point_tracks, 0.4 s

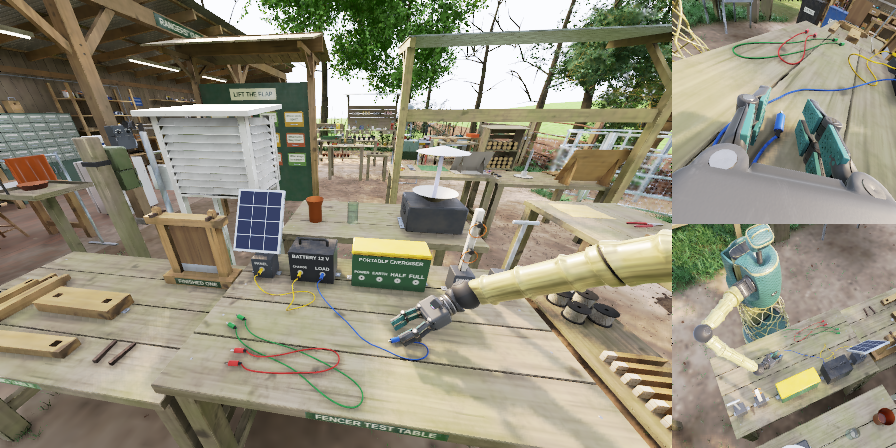R 206 334 702, -87 49 -1, -24 -42 87, 45. Head -10 26. Camera 656, 0 -90 -44
0: (434.1, 310.7, 0.702)
1: (406.1, 338.6, 0.673)
2: (395.8, 321.2, 0.730)
head: (-0.166, 0.456)

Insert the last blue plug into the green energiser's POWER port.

0: (435.0, 311.1, 0.709)
1: (407.6, 338.1, 0.673)
2: (396.6, 320.8, 0.729)
head: (-0.163, 0.456)
